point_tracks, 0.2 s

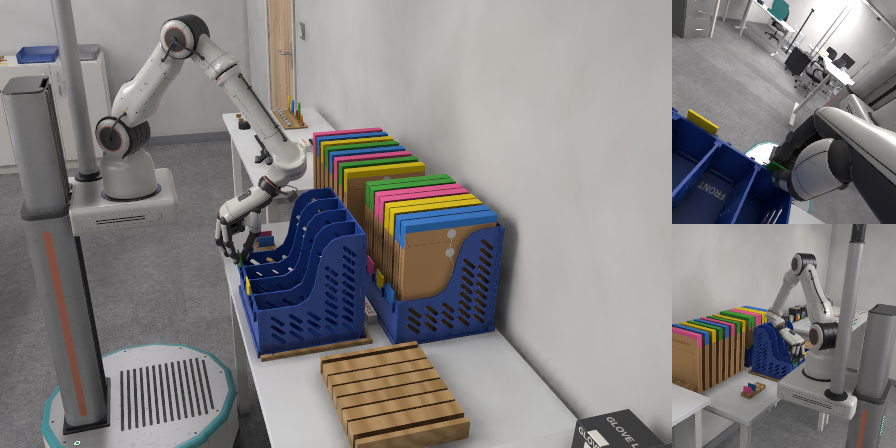R -262 84 1754, -7 91 40, -96 4 -26, 1, tips 21 55 177, 34 76 179, 8 77 178, -15 60 79, -31 60 72. Base. Camera 958, 0 -91 -42
0: (238.8, 213.0, 1.706)
1: (242.1, 253.7, 1.756)
2: (234.4, 254.1, 1.751)
3: (0.021, 0.055, 0.177)
4: (0.034, 0.076, 0.179)
5: (0.008, 0.077, 0.178)
6: (-0.015, 0.060, 0.079)
7: (-0.031, 0.060, 0.072)
base: (0.000, 0.000, 0.000)

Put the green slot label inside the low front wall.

0: (238.8, 213.2, 1.706)
1: (242.5, 253.8, 1.757)
2: (234.0, 254.3, 1.751)
3: (0.021, 0.053, 0.177)
4: (0.034, 0.078, 0.179)
5: (0.008, 0.078, 0.178)
6: (-0.015, 0.061, 0.079)
